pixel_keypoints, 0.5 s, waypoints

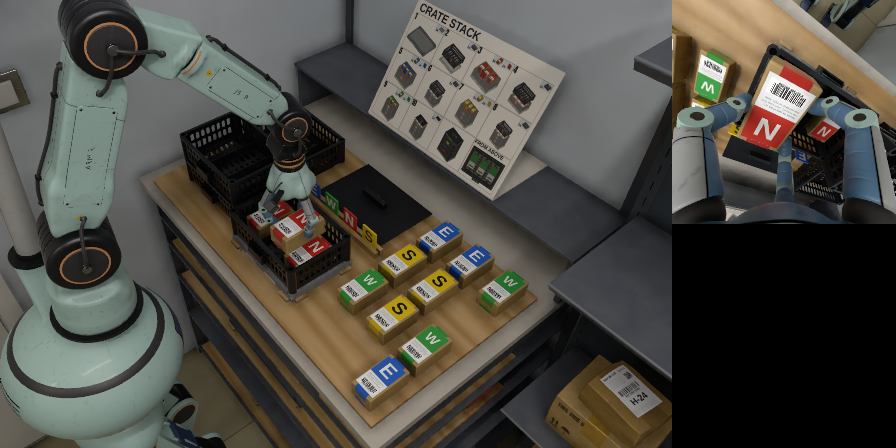R -86 -10 1275, 1 70 71, -63 -55 55, 65, tips 0 -47 147, 31 19 146, -32 20 146. Base. Camera 1091, 0 -70 -71

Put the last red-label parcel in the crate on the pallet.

R444404557457480558439455549t500517497i500490498m504487498 B500500500
